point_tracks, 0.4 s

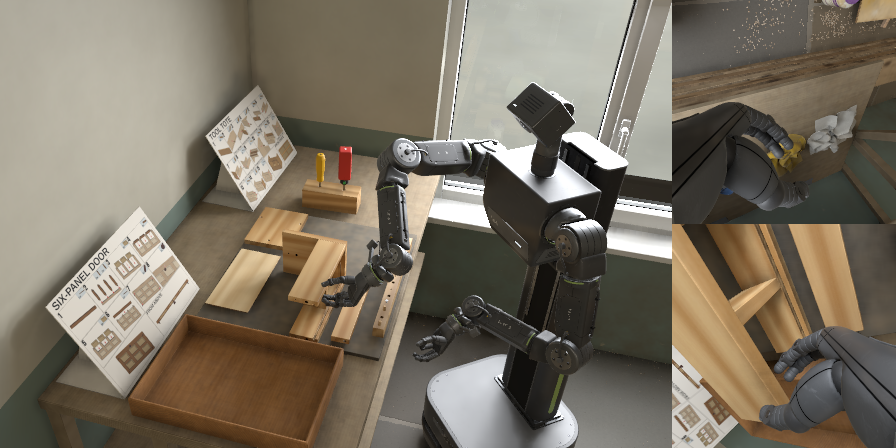R -26 174 1743, -99 7 -13, -2 81 59, 34, tips 13 16 105, 20 62 105, 5 63 105, -8 34 56, -18 33 50. L 236 361 1930, -93 14 -33, 7 -83 -55, 34, tips 13 -16 104, 20 -63 105, 5 -62 105, -8 -34 56, -18 -33 50. Base. Camera 2134, 2 -81 -58
0: (370.6, 286.5, 1.758)
1: (324.9, 282.5, 1.727)
2: (324.8, 298.1, 1.759)
3: (0.013, 0.016, 0.105)
4: (0.020, 0.062, 0.105)
5: (0.005, 0.063, 0.105)
6: (-0.008, 0.034, 0.056)
7: (-0.018, 0.033, 0.050)
10: (454.2, 340.9, 1.970)
11: (418.8, 342.2, 1.915)
12: (416.3, 356.1, 1.945)
13: (0.013, -0.016, 0.104)
14: (0.020, -0.063, 0.105)
15: (0.005, -0.062, 0.105)
16: (-0.008, -0.034, 0.056)
17: (-0.018, -0.033, 0.050)
base: (0.000, 0.000, 0.000)

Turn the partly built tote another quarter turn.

0: (366.7, 287.0, 1.756)
1: (320.9, 283.0, 1.726)
2: (320.9, 298.5, 1.757)
4: (0.020, 0.063, 0.105)
5: (0.005, 0.062, 0.106)
6: (-0.008, 0.034, 0.055)
10: (454.2, 340.9, 1.970)
11: (418.8, 342.3, 1.915)
12: (416.3, 356.1, 1.944)
13: (0.013, -0.015, 0.105)
